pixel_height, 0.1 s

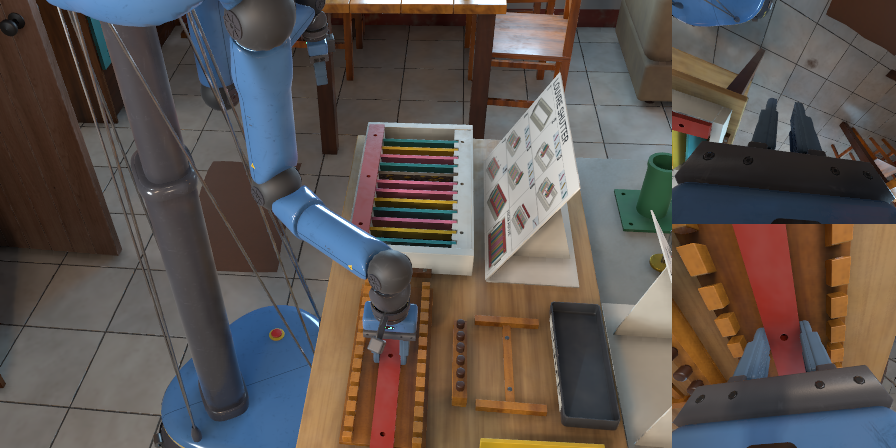R 43 1093 856, 0 100 0, -99 0 14, 40. L -93 971 1688, 5 100 5, -12 -4 99, 20. Base. Camera 1118, -4 66 75, 100 6 0

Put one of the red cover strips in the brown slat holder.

R389353023500500499515 L320076147 B500500500
